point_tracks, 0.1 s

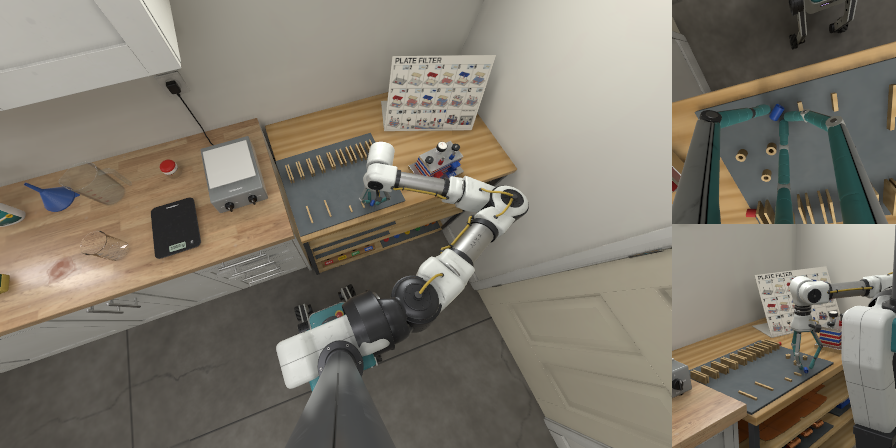R 141 -99 1049, 1 36 93, -91 -39 16, 17, tips 0 -31 200, 6 3 199, -6 3 199. Base. Camera 978, 0 -36 -93
0: (372.6, 184.7, 0.937)
1: (373.1, 200.9, 1.046)
2: (364.8, 197.5, 1.052)
3: (0.000, -0.031, 0.200)
4: (0.006, 0.003, 0.199)
5: (-0.006, 0.003, 0.199)
base: (0.000, 0.000, 0.000)

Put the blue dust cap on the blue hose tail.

0: (372.2, 186.1, 0.948)
1: (372.6, 201.9, 1.057)
2: (364.5, 198.6, 1.063)
